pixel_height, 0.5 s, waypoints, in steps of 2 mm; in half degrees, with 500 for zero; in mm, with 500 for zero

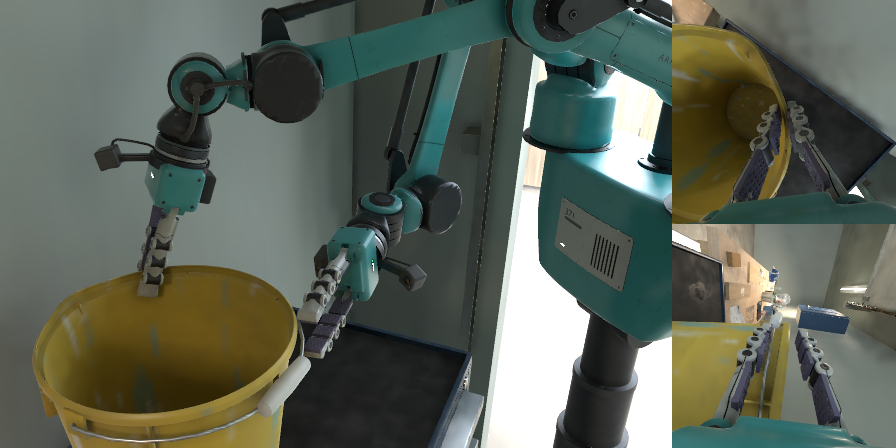R -21 436 618, -33 6 -94, -10 -99 -3, 36. L -236 439 724, -30 94 -16, -40 2 91, 9. Camera 1652, 0 45 90, 100 0 0

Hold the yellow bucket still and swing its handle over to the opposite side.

R308299625487500475499 L148277607502500501491
